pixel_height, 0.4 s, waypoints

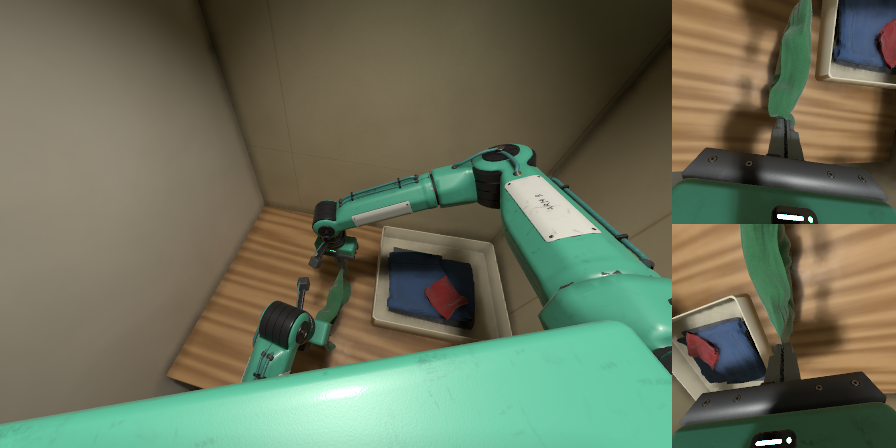R 21 683 380, 20 98 -6, -93 20 32, 2. L -43 684 186, 26 94 20, 93 -19 -31, 2. Base. Head -9 52. Camera 880, 0 79 62, 100 0 0

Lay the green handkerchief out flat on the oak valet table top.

R307274096502494505502 L283336095488495508502 B500500500 E501501
